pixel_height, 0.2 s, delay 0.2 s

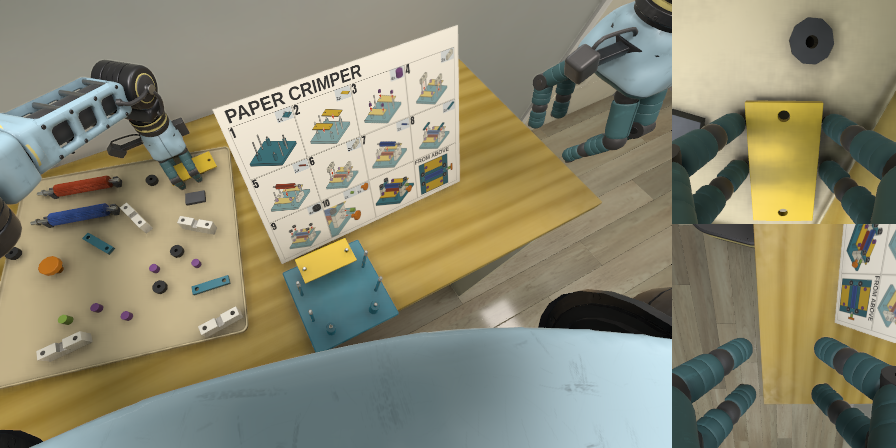R 274 294 274, 0 100 0, -45 0 89, 40, tips 19 -28 131, 19 28 131, -19 28 131, -19 -28 132. L -330 580 424, 0 100 0, -51 0 86, 50, tips 19 33 131, 19 -33 131, -19 -33 131, -19 33 131. Base. Head -13 63. Camera 599, 0 89 45, 100 0 0

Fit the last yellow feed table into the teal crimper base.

R567128305500500500499i500500500m500500500r500500500 L183169019500500500478t500488498i500517497m500517497r500483497 B500500500
